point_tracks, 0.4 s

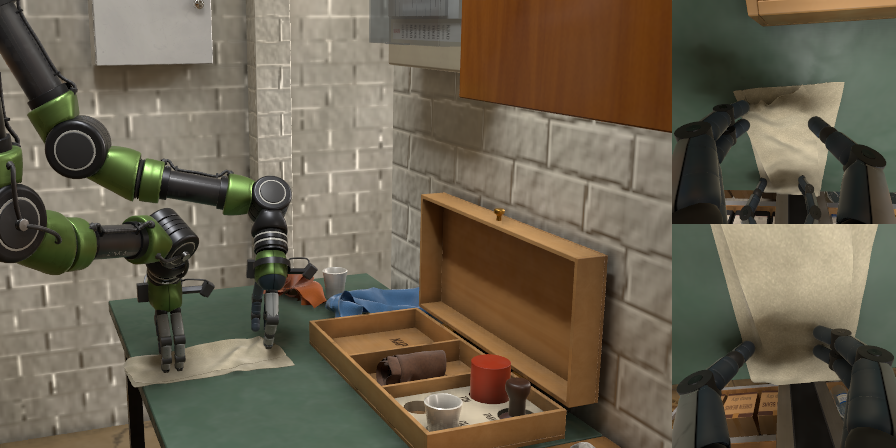R -293 228 1537, 1 98 21, 36 19 -91, 64, tips 0 -41 146, 12 40 147, -12 40 146. L -126 193 1580, -9 97 23, 22 24 -95, 65, tips 0 36 146, 12 -46 149, -12 -47 149. Base. Camera 586, 0 -97 -23
0: (163.4, 287.3, 1.512)
1: (162.6, 345.9, 1.575)
2: (171.4, 361.7, 1.499)
3: (0.000, -0.041, 0.146)
4: (0.012, 0.040, 0.147)
5: (-0.012, 0.040, 0.146)
10: (269.7, 266.7, 1.552)
11: (268.1, 339.6, 1.540)
12: (261.4, 322.5, 1.620)
13: (0.000, 0.036, 0.146)
14: (0.012, -0.046, 0.149)
15: (-0.012, -0.047, 0.149)
base: (0.000, 0.000, 0.000)

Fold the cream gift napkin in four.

0: (163.3, 287.6, 1.513)
1: (162.5, 346.3, 1.576)
2: (171.5, 362.1, 1.498)
10: (269.6, 269.8, 1.554)
11: (267.8, 342.0, 1.545)
12: (261.6, 326.2, 1.619)
14: (0.012, -0.040, 0.146)
15: (-0.012, -0.040, 0.147)
